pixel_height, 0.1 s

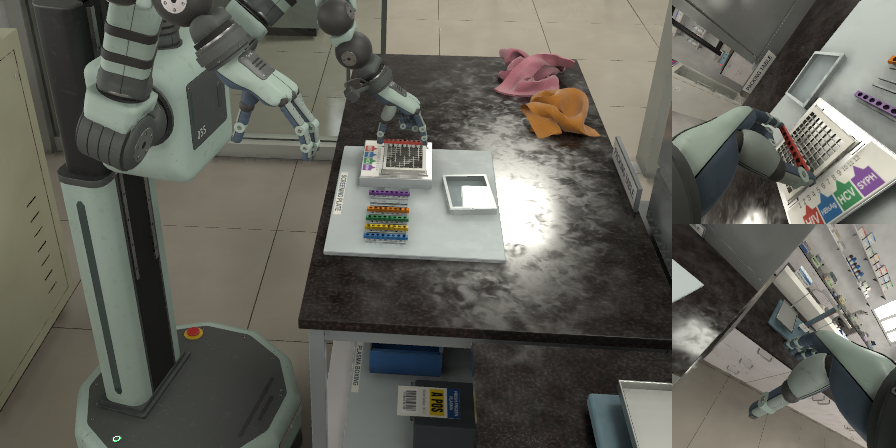R -80 449 900, 0 100 0, 95 0 -31, 81, tips 13 -10 103, 18 89 104, 3 90 105, -11 90 102. L 124 719 1442, 0 100 0, -100 0 10, 50, tips 13 3 104, 13 -83 105, 5 -36 58, -8 -34 52. Base. Camera 797, 0 54 84, 100 1 0

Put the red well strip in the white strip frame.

R274140348500500500500 L404133071500500500485t500495501i500505501m500500501r500500500 B500500500
